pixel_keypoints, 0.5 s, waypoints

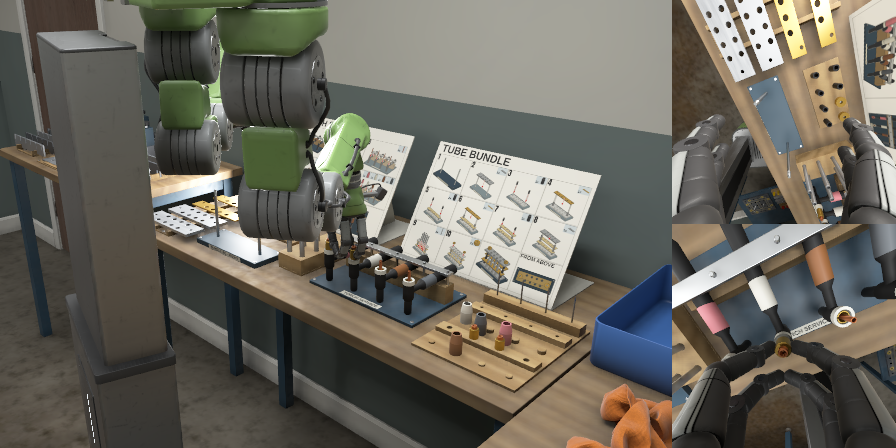R 22 59 1459, 0 94 35, 38 32 -86, 13, tips 18 -15 146, 18 14 146, -18 6 143, -18 -7 143. L -256 -159 1717, 0 93 36, 92 -14 37, 126, tips 18 74 147, 18 -74 147, -18 -74 147, -18 74 147. Base. Camera 1529, 0 -93 -35

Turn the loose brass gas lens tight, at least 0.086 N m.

R511457512514533507508537518t500508497i500488496m500494498r500506498 L396334500 B500500500
